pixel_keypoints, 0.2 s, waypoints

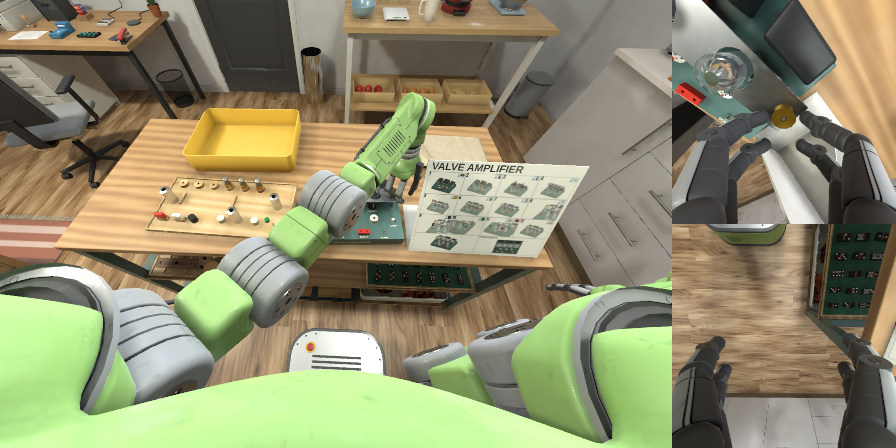R 600 234 567, 0 52 86, 1 -86 52, 126, tips 18 -74 147, 18 74 147, -18 74 147, -18 -74 147. L 210 -98 716, 12 61 78, 71 -60 36, 33, tips 19 24 146, 18 -24 146, -18 -23 146, -18 23 146. Base. Camera 1476, 0 -52 -86

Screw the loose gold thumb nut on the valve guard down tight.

Ri500500500m500500500r500500500 L569407500568446499560459503t499499500i500501500m500499500r500501500 B500500500
